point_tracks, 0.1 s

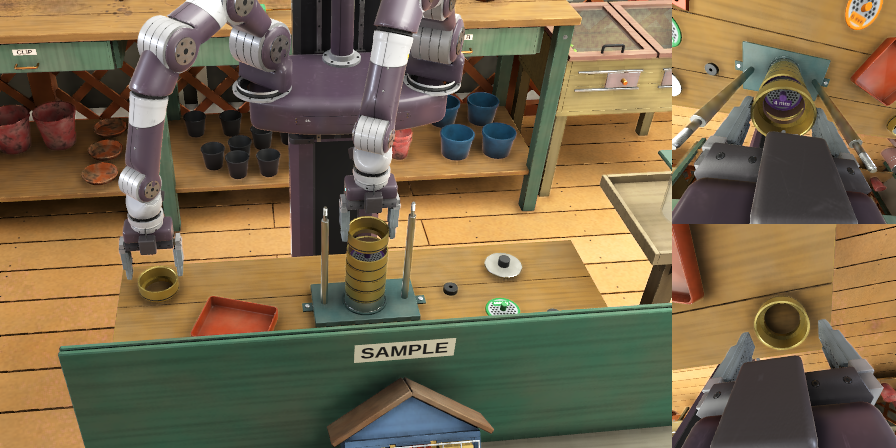R -383 96 1661, -1 79 61, -99 6 -10, 94. L 63 15 1553, -2 79 61, -99 6 -11, 83. Base. Camera 1168, 2 -79 -62
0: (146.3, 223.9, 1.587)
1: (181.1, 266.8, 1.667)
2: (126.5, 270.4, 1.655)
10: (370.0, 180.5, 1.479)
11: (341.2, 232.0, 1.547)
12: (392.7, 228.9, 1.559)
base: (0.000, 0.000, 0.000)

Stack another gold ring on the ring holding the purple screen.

0: (146.2, 224.0, 1.586)
1: (181.0, 267.0, 1.666)
2: (126.2, 270.6, 1.654)
10: (369.9, 180.4, 1.479)
11: (343.5, 231.7, 1.548)
12: (390.0, 228.9, 1.558)
